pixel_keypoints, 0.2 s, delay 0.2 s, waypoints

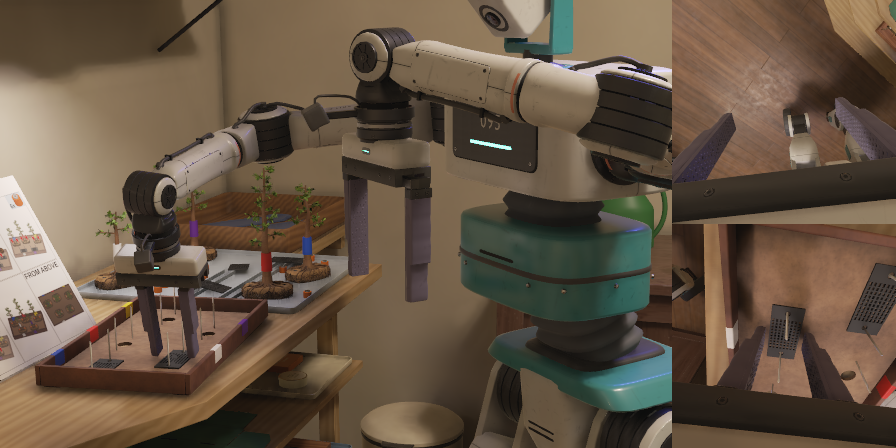R -247 188 1712, 7 89 44, -98 -3 22, 47. L 59 63 1317, 2 98 20, -45 -17 88, 128. Base. Camera 559, -2 -98 -20

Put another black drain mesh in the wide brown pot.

R332510521362613523316613518 L548427500 B499500500
